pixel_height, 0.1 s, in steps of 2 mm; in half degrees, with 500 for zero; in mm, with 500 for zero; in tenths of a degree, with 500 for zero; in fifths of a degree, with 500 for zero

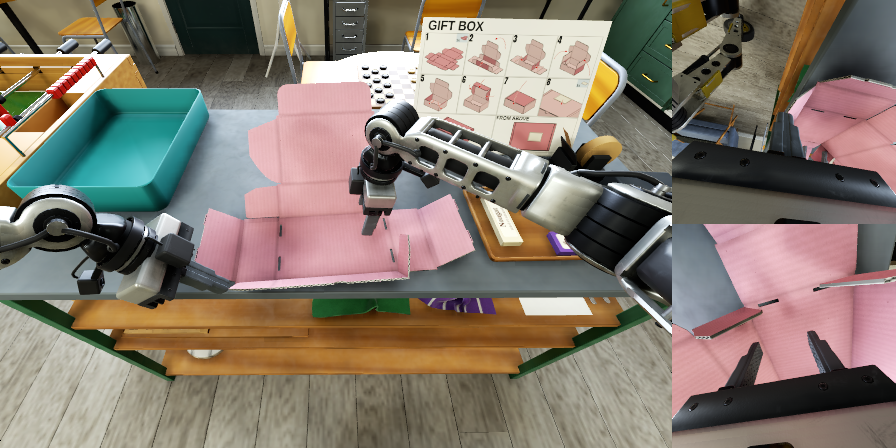R 60 453 383, -9 99 7, 3 7 -100, 64. L -181 418 211, 55 83 4, -7 0 100, 0. Base. Head 0 52. Camera 1347, 0 78 62, 100 0 0

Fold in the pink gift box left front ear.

R363220435494496492500 L234298445500500497500 B500500500
